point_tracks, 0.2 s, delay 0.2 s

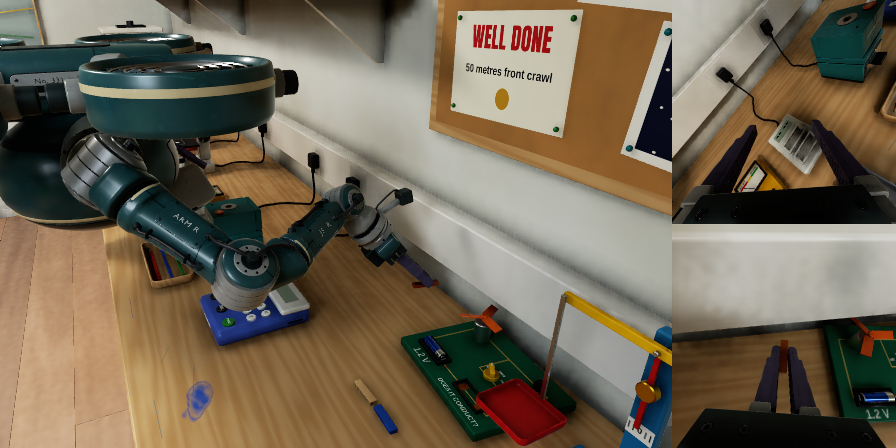R 165 100 927, 67 59 45, 24 40 -88, 11. L -367 -124 1282, 83 52 19, -31 72 -61, 80. Camera 537, 0 -91 -41
0: (383.0, 240.1, 0.873)
1: (420.2, 272.9, 0.941)
2: (426.9, 281.1, 0.914)
10: (150.3, 149.4, 1.259)
11: (182.8, 188.1, 1.251)
12: (201.7, 162.2, 1.312)

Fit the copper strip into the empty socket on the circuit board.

0: (383.8, 233.7, 0.862)
1: (424.8, 269.9, 0.919)
2: (428.4, 275.5, 0.901)
10: (150.3, 149.4, 1.259)
11: (182.8, 188.1, 1.251)
12: (201.8, 162.3, 1.312)
